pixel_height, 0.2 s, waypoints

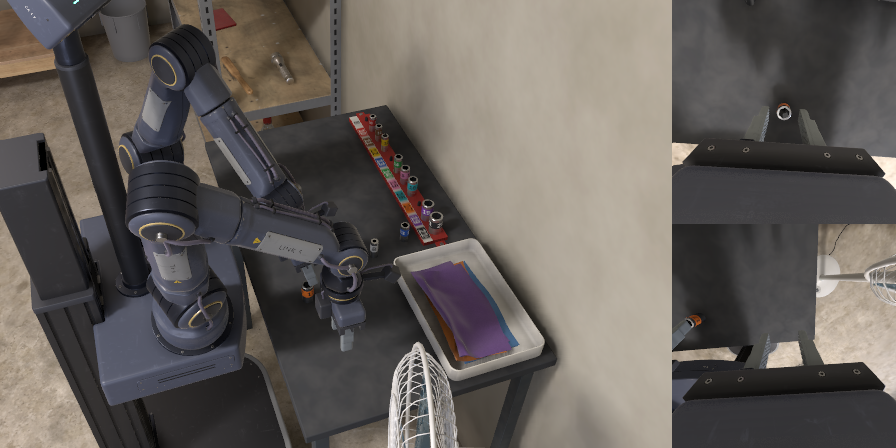R 8 1057 783, 0 100 0, 32 0 -95, 40. L -61 1137 1005, 21 97 7, 33 0 -94, 42. Base. Camera 1225, 0 70 71, 100 0 0

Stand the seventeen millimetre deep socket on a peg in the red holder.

R341333169 L306278066500500500500 B500500500
